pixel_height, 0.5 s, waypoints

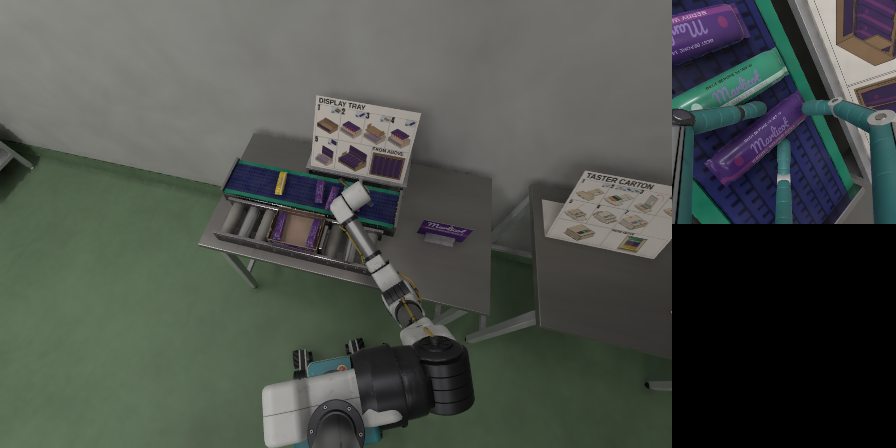R 98 1090 718, 10 82 56, 93 -28 25, 44, tips 0 -28 199, 25 14 199, -25 14 200. Base. Head -10 62. Camera 1111, 0 88 47, 100 0 0

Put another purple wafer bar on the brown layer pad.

R358193021500500500491t500503500i493497500m504497499 B500500500 E500500
